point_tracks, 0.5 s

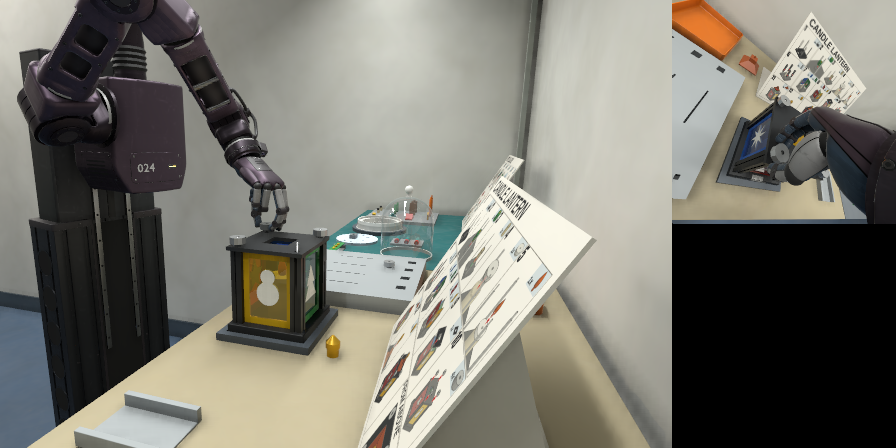R -122 -2 754, -6 99 14, 80 13 -59, 28, tips 12 19 104, 20 60 106, 5 59 106, -8 35 48, -18 34 44. Base. Camera 287, 2 -98 -20
0: (268.7, 153.4, 0.737)
1: (257.0, 220.1, 0.768)
2: (275.9, 223.5, 0.740)
3: (0.012, 0.019, 0.104)
4: (0.020, 0.060, 0.106)
5: (0.005, 0.059, 0.106)
6: (-0.008, 0.035, 0.048)
7: (-0.018, 0.034, 0.044)
base: (0.000, 0.000, 0.000)

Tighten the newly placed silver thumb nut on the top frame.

0: (268.2, 153.9, 0.735)
1: (252.5, 222.4, 0.744)
2: (278.9, 222.5, 0.760)
3: (0.011, 0.019, 0.104)
4: (0.020, 0.059, 0.105)
5: (0.005, 0.059, 0.105)
6: (-0.009, 0.034, 0.054)
7: (-0.017, 0.033, 0.049)
